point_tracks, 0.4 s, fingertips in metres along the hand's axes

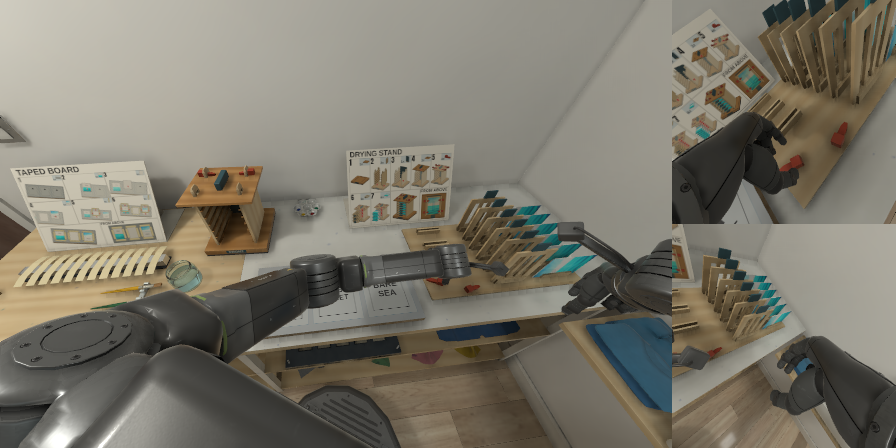R 451 145 422, 0 69 72, 84 -39 38, 34, tips 14 22 125, 23 71 125, 6 71 126, -10 40 66, -21 39 60. L 336 153 692, 17 72 67, -31 69 -66, 25, tips 15 -19 124, 15 -75 125, 6 -43 74, -10 -40 66, -21 -39 60. Base. Head 23 46. Camera 670, 0 -70 -72
0: (635.8, 264.4, 0.336)
1: (567.9, 307.8, 0.412)
2: (580.3, 292.9, 0.432)
3 thumb: (0.014, 0.022, 0.125)
4 index: (0.023, 0.071, 0.125)
5 middle: (0.006, 0.071, 0.126)
6 ring: (-0.010, 0.040, 0.066)
7 little: (-0.021, 0.039, 0.060)
10: (450.6, 247.2, 0.612)
11: (443.8, 278.6, 0.678)
12: (443.7, 266.4, 0.707)
13 thumb: (0.015, -0.019, 0.124)
14 index: (0.015, -0.075, 0.125)
15 middle: (0.006, -0.043, 0.074)
16 ring: (-0.010, -0.040, 0.066)
17 little: (-0.021, -0.039, 0.060)
base: (0.000, 0.000, 0.000)
head: (0.402, 0.800)

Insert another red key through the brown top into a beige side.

0: (635.9, 264.5, 0.336)
1: (568.0, 308.0, 0.412)
2: (580.4, 292.9, 0.432)
3 thumb: (0.015, 0.022, 0.125)
5 middle: (0.006, 0.072, 0.126)
6 ring: (-0.010, 0.040, 0.065)
10: (448.4, 252.3, 0.628)
11: (441.8, 281.9, 0.695)
12: (441.7, 271.4, 0.721)
13 thumb: (0.015, -0.023, 0.124)
14 index: (0.016, -0.069, 0.125)
15 middle: (0.007, -0.044, 0.074)
17 little: (-0.021, -0.039, 0.059)
